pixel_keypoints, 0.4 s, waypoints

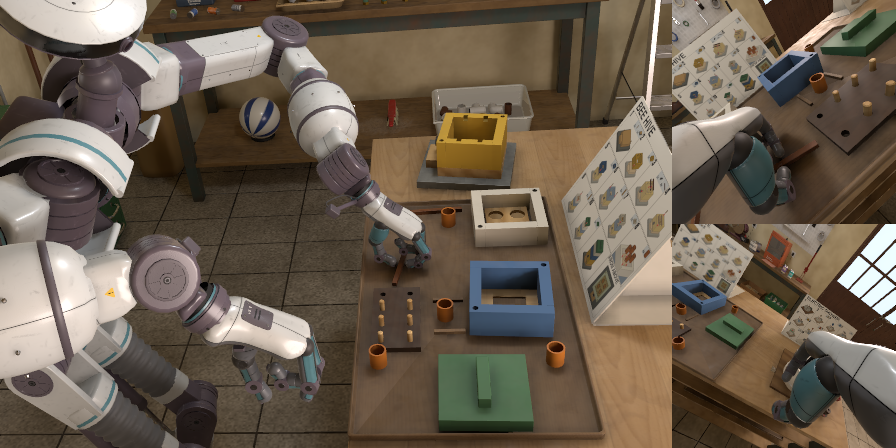R -68 223 1050, 9 82 57, 99 -3 -13, 21, tips 21 29 153, 23 86 155, 9 55 93. L 142 88 1685, 10 81 58, -96 -8 27, 8, tips 25 -37 133, 26 -78 135, 9 -54 93. Base. Camera 1054, -10 -82 -57

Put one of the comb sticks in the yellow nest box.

R436647500434746500461746501t500500500i500500500m500500500 L561492501560560500569561501t499494500i500505500m500500499 B500500500
